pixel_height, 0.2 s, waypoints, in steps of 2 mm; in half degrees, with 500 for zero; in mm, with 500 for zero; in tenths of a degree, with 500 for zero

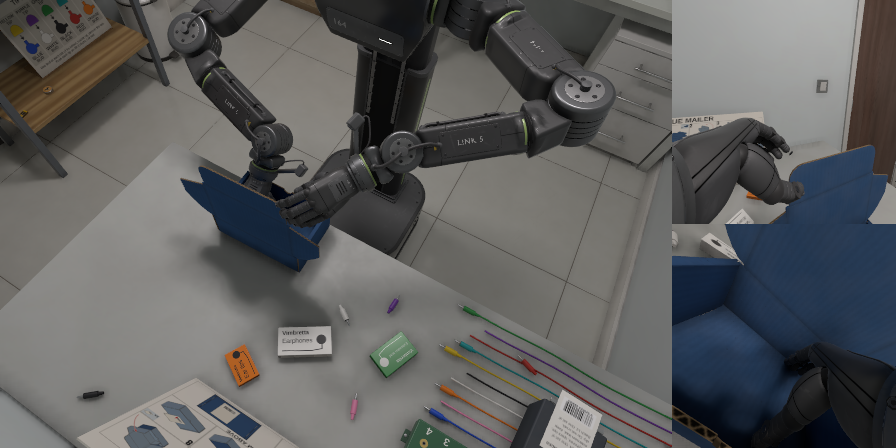R -152 919 548, 0 100 1, -51 1 -86, 81, tips 13 -11 103, 18 89 104, 3 89 105, -11 90 102, -23 87 86. L -58 650 427, -73 66 18, 48 31 82, 40, tips 12 -13 105, 18 -66 105, 3 -66 105, -11 -66 102, -23 -68 91. Base. Camera 1740, 3 86 50, 100 -3 0

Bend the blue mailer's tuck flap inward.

R262222404500497500500t500501500i500500500m500500500r500501501l500501499 L291198542498497501499t500500500i500500500m500500500r500501500l500501500 B500500500
